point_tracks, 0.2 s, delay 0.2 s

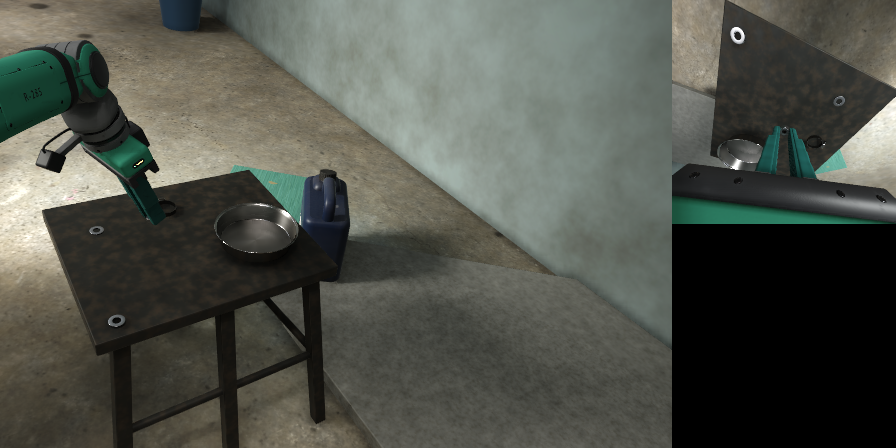R -302 -20 888, 11 61 78, -75 -47 47, 16. Camera 1054, 15 -80 -58
0: (120.3, 159.1, 0.795)
1: (157.3, 215.7, 0.880)
2: (144.4, 205.8, 0.897)

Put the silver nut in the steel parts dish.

0: (188.7, 159.1, 0.823)
1: (217.8, 213.2, 0.909)
2: (205.8, 204.4, 0.925)
